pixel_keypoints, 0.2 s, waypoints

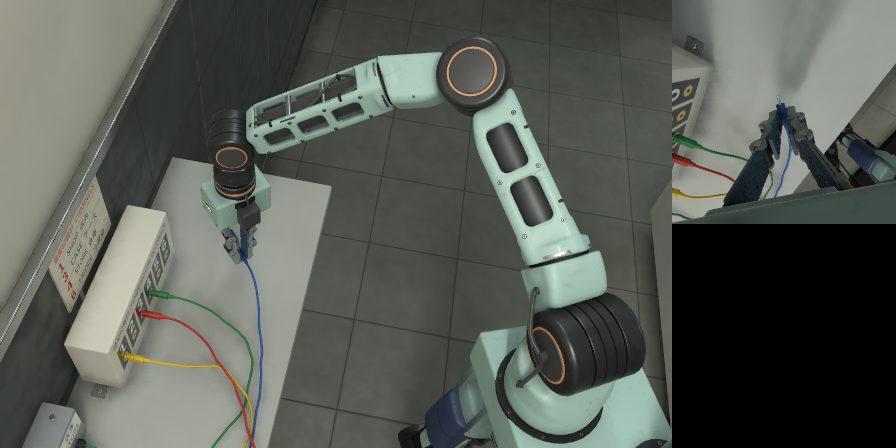R -166 45 1265, -6 59 81, 84 -41 36, 10. Base. Camera 1123, 6 -59 -81

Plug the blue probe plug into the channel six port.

R393477497393543498402535496 B500500500
